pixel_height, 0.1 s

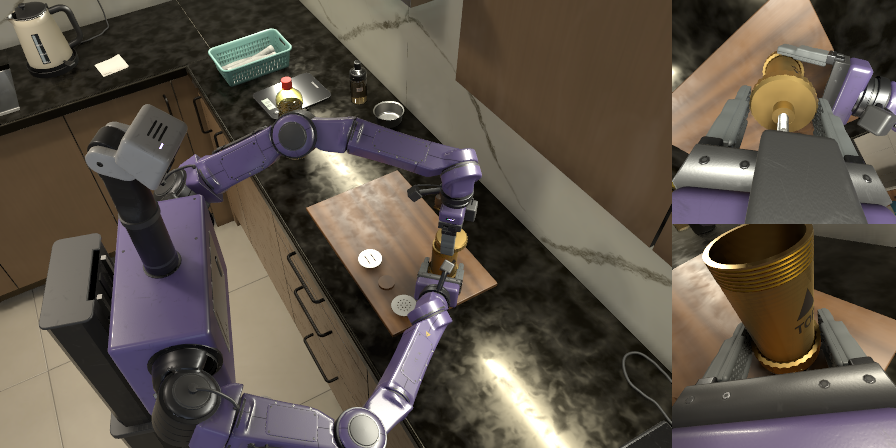R 183 1158 888, 27 34 90, 96 0 -28, 71. L 192 1044 886, 0 100 0, -33 0 -94, 70. Base. Camera 1193, -5 74 67, 100 7 0

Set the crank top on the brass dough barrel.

R442267034500500500490 L450236149500500500492 B500500500
